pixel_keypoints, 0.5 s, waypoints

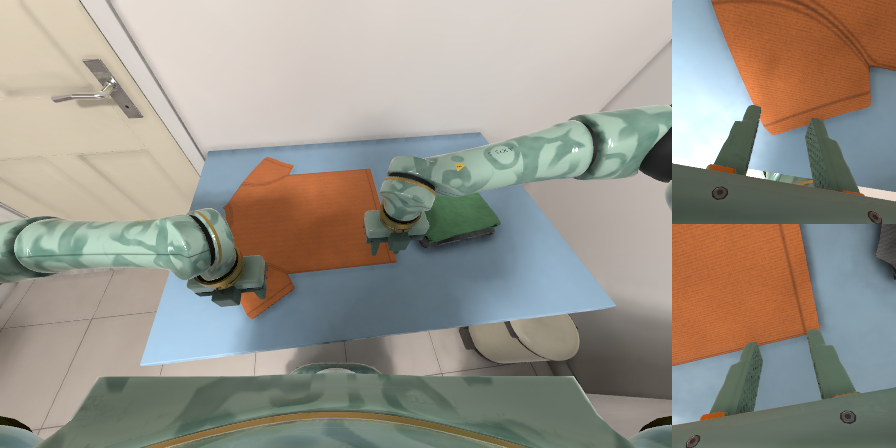R 111 56 508, 0 55 83, 100 -7 5, 40. L -176 141 454, 0 57 82, 100 -8 5, 40. Base. Head 0 56. Camera 507, 0 -56 -83

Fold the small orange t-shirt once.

R560497526535541521561538521 L395578517432608513403612513 B500500500 E501500
